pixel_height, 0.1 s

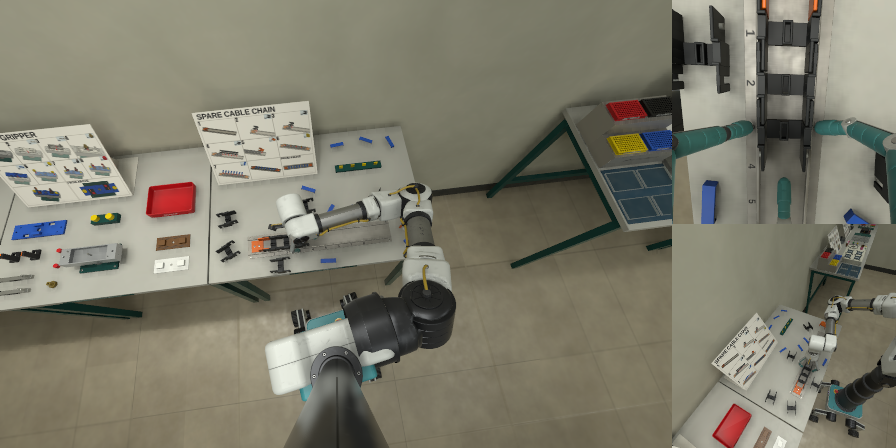R -129 1068 348, 1 100 1, 35 -1 94, 74, tips 0 -44 199, 38 22 199, -36 21 199. Base. Camera 1094, 0 93 36, 100 0 0

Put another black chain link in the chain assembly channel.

R301237046500500500501t500499500i500500500m500500500
